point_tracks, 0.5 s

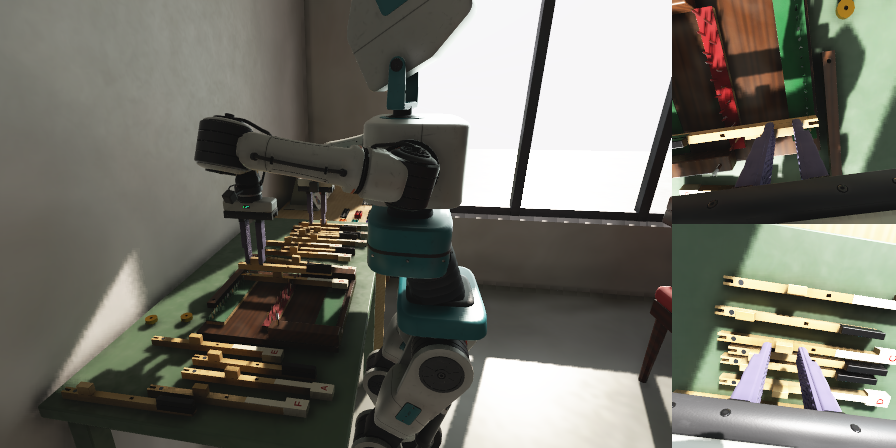R -72 -14 1401, 1 94 34, 98 5 -17, 36. L -218 91 985, 1 94 35, -98 -5 17, 25. Base. Camera 525, -1 -94 -34
0: (315.4, 189.0, 1.360)
1: (309.3, 219.0, 1.406)
2: (323.5, 219.7, 1.397)
10: (250.3, 214.8, 0.943)
11: (246.5, 256.4, 0.989)
12: (262.3, 257.4, 0.981)
base: (0.000, 0.000, 0.000)

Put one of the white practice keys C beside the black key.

0: (315.5, 190.6, 1.362)
1: (309.4, 220.5, 1.409)
2: (323.5, 221.2, 1.399)
10: (250.7, 218.7, 0.949)
11: (248.8, 260.1, 0.993)
12: (260.8, 260.9, 0.987)
